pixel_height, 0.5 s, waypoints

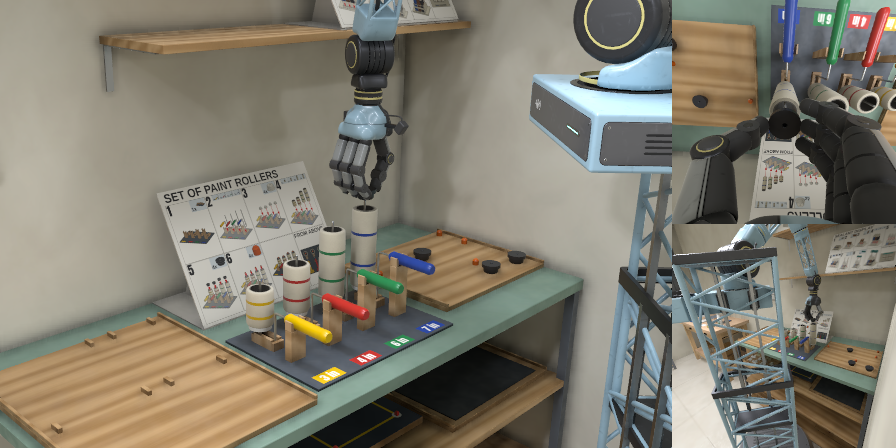R 71 475 1704, 0 100 -1, -70 -1 -71, 41, tips 0 -32 176, 30 28 178, 0 32 178, -30 29 178. Base. Camera 750, 0 32 95, 100 -1 0

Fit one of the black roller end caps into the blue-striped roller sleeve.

R364189263500500500485t500502500i500500500m500496499r500500500 B500500500
